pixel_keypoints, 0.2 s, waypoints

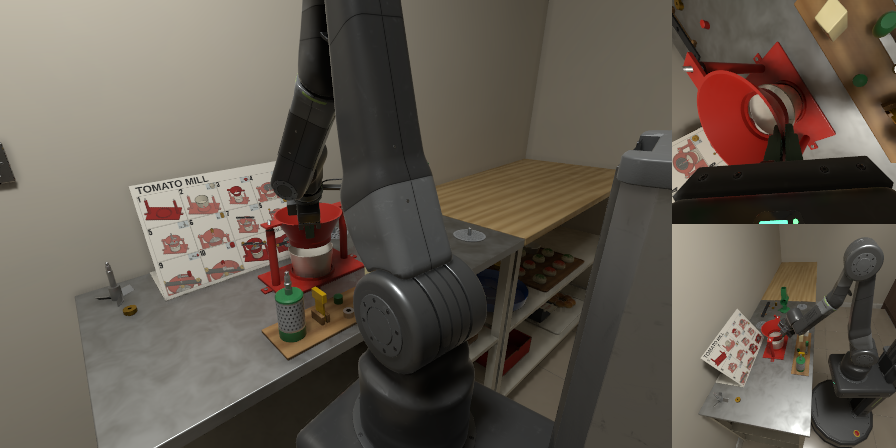R -63 18 852, -1 66 75, 11 75 -65, 4. Base. Camera 475, -4 -93 -36

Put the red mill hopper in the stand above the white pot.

R470460501473508499473516504 B500500500
